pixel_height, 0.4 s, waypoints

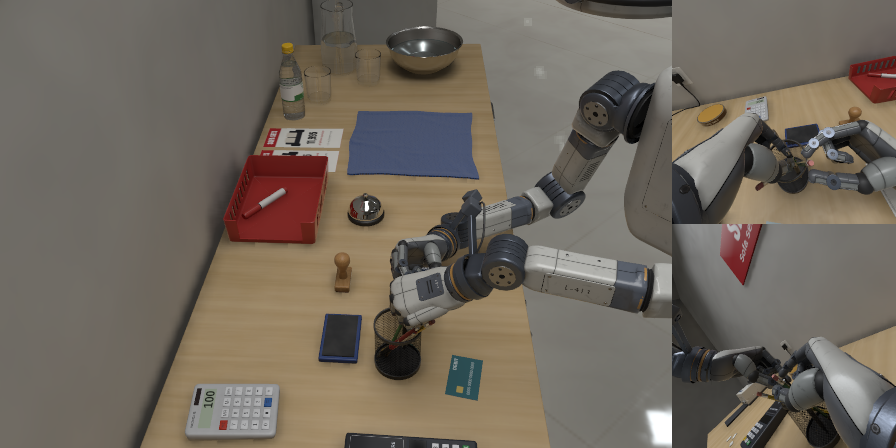R 100 741 753, 0 1 -100, -93 -37 0, 5, tips 15 32 124, 16 60 125, 6 44 74, -10 40 65, -22 39 59. L 76 753 715, -10 91 41, 99 5 13, 0, tips 15 -37 125, 16 -56 126, 7 -45 64, -10 -42 57, -22 -41 52. Camera 888, -3 63 78, 100 5 0

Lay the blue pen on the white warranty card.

R418285145501500500503t500501500i499502500m500500500r500500500l500500500 L406306135499500501500t501492498i501509497m500500500r500501501l500500500
